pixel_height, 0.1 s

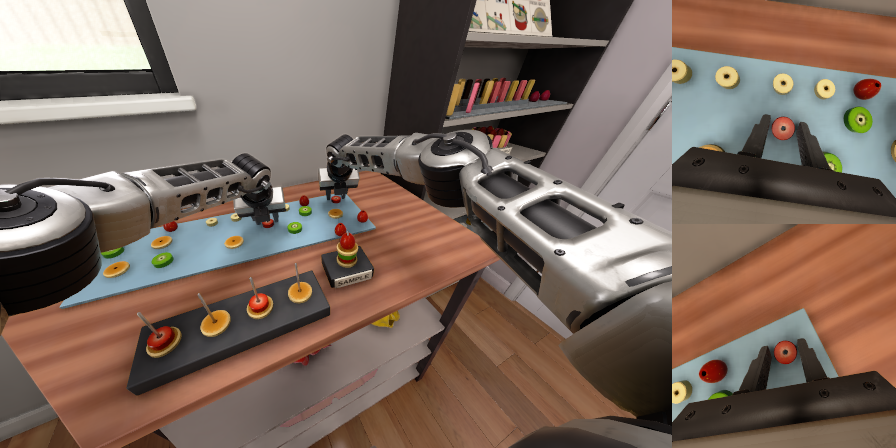R 0 356 642, -7 86 51, 99 -1 15, 38. L -192 357 509, -13 86 50, 97 0 25, 38. Base. Camera 387, 0 59 81, 100 0 0

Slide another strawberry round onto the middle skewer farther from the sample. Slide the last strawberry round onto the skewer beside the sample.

R335196026500500500500 L266219026500499500500
